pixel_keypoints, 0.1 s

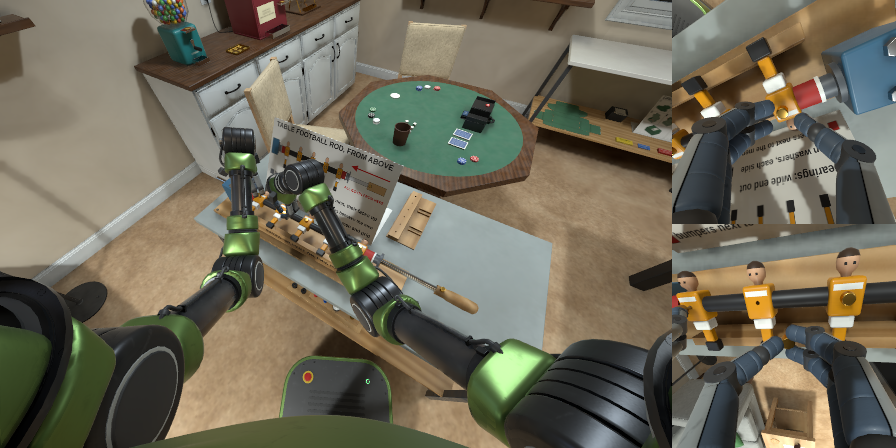R -171 -41 778, -16 49 86, 84 52 -14, 1, tips 0 -9 145, 12 10 146, -12 8 146. L -278 -121 843, 3 62 78, -49 -67 56, 20, tips 0 19 145, 12 -18 146, -12 -18 147. Base. Camera 1543, 0 -57 -82

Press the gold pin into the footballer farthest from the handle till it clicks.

R445446500445478499448481501t500508497i500491496m500495498 L411409485419445490424458483t500499500i500500500m500500500 B500500500
